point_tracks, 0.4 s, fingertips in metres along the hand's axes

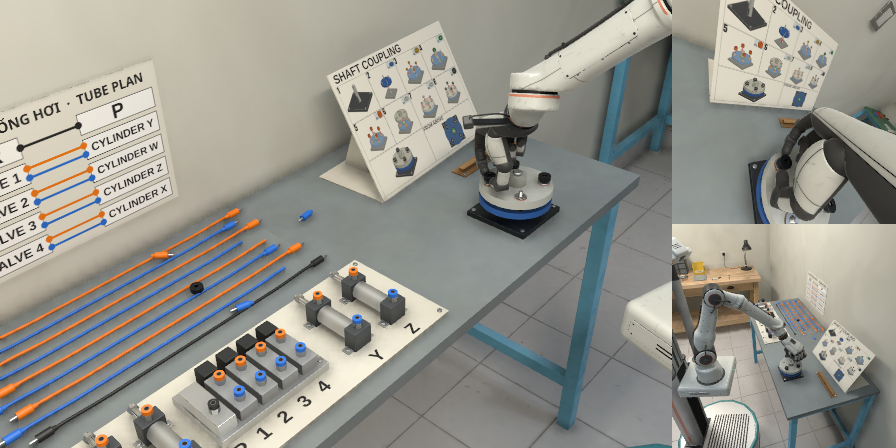R 323 -89 1541, 5 83 56, -11 -55 83, 15, tips 22 40 155, 29 89 156, 9 64 98, -14 59 88, -31 58 79. Base. Camera 880, -4 -83 -56
0: (494.0, 128.8, 1.474)
1: (492.1, 184.9, 1.526)
2: (487.3, 176.4, 1.555)
3 thumb: (0.022, 0.040, 0.155)
4 index: (0.029, 0.089, 0.156)
5 middle: (0.009, 0.064, 0.098)
6 ring: (-0.014, 0.059, 0.088)
7 little: (-0.031, 0.058, 0.079)
base: (0.000, 0.000, 0.000)

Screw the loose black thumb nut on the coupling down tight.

0: (494.0, 128.8, 1.474)
1: (491.2, 183.3, 1.531)
2: (488.2, 177.9, 1.550)
3 thumb: (0.011, 0.050, 0.154)
4 index: (0.039, 0.080, 0.155)
5 middle: (0.009, 0.064, 0.099)
6 ring: (-0.014, 0.059, 0.089)
7 little: (-0.030, 0.058, 0.078)
